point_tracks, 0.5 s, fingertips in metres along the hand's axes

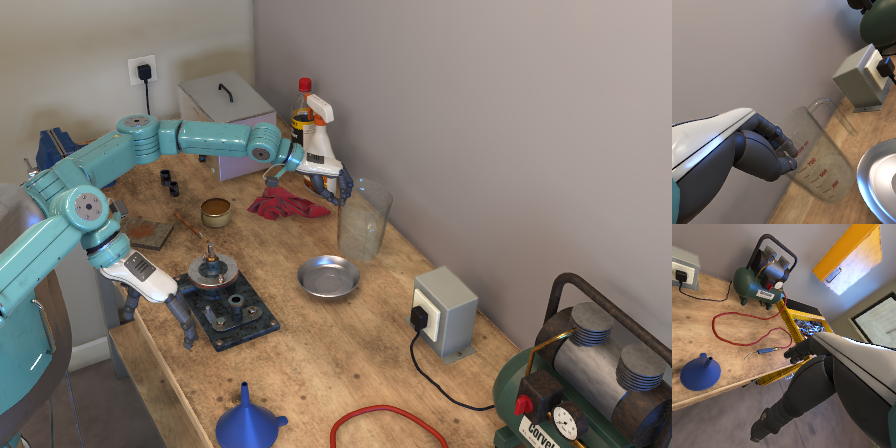R -275 157 1292, -2 80 60, 91 27 -33, 96, tips 15 -12 123, 21 106 124, 4 106 125. L 8 -56 1904, 35 74 57, -94 29 19, 0, tips 15 -39 124, 25 -51 125, 5 -54 126. Camera 1269, 2 -80 -60
0: (149.9, 264.5, 1.220)
1: (127.7, 312.3, 1.311)
2: (189.9, 335.5, 1.273)
3 thumb: (0.015, -0.012, 0.123)
4 index: (0.021, 0.106, 0.124)
5 middle: (0.004, 0.106, 0.125)
10: (319.8, 157.5, 1.835)
11: (334.4, 199.9, 1.906)
12: (342.6, 197.3, 1.902)
13 thumb: (0.015, -0.039, 0.124)
14 index: (0.025, -0.051, 0.125)
15 middle: (0.005, -0.054, 0.126)

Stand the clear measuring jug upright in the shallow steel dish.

0: (149.7, 264.5, 1.220)
1: (127.5, 312.4, 1.311)
2: (189.7, 335.6, 1.273)
10: (291.2, 159.7, 1.766)
11: (307.1, 205.7, 1.830)
12: (315.3, 204.0, 1.823)
13 thumb: (0.019, -0.063, 0.113)
14 index: (0.020, -0.037, 0.117)
15 middle: (0.005, -0.044, 0.120)
